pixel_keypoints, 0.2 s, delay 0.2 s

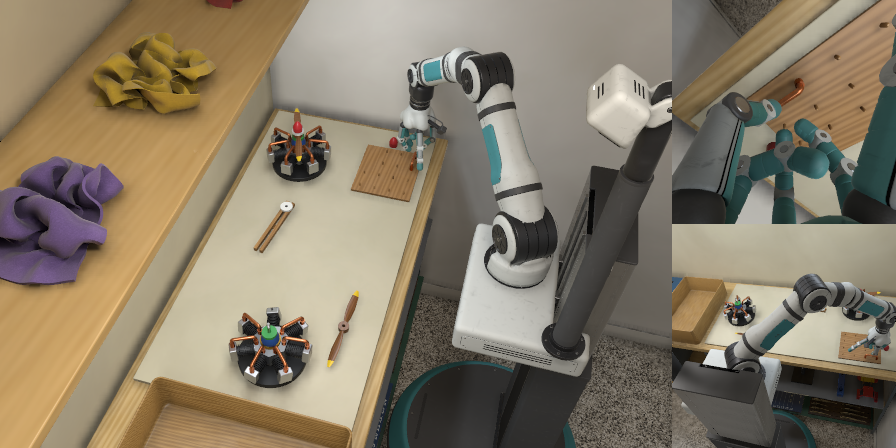R 239 -237 2098, -1 71 70, -96 -20 19, 21, tips 0 -18 147, 112 -36 129, 11 15 147, -11 15 147, 20 7 93. Base. Camera 1487, 0 -67 -74

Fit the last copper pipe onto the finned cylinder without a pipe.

R581338504582388504572384503t500499500i499501500m500500500r500500500l500500501 B500500500
